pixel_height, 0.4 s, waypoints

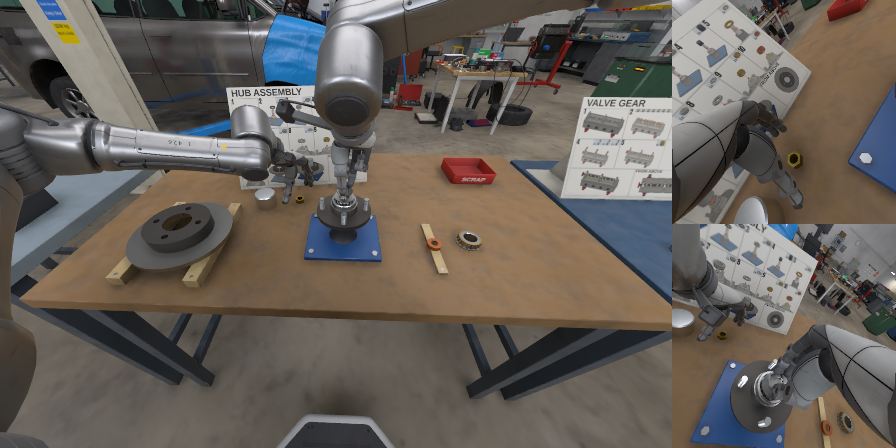R 19 257 408, -6 100 1, 29 0 96, 15, tips 16 33 134, 26 61 135, 7 68 135, -11 47 60. L -110 373 559, 0 100 0, -45 0 -89, 94, tips 9 6 134, 25 -104 136, 7 -105 136, -11 -44 71. Base. Camera 414, 0 67 74, 100 0 0

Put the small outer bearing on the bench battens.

R376176176500500500485t500508498i499493498m500496499r500500500 L297169114500501500476t502491500i500516499m500518499r500500500 B500500500
